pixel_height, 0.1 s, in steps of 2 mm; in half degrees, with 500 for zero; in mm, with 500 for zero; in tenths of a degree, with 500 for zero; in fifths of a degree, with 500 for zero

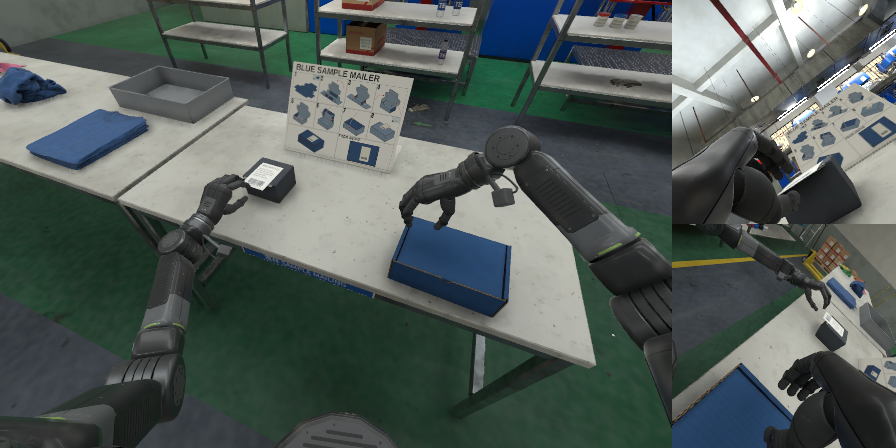R 195 463 425, 0 100 0, -97 0 23, 46, tips 15 16 124, 21 77 125, 4 77 125, -12 78 122, -28 80 110. L -258 520 592, 36 47 80, -19 88 -43, 21, tips 15 -29 124, 21 -65 125, 4 -65 125, -12 -65 122, -28 -68 109. Base. Head 7 46. Camera 1405, 0 74 67, 100 0 0

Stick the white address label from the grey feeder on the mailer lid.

R423222471500500500499t500500500i500500500m500500500r500500500l500500500 L248188442500500500499t500500500l500499500 B500500500
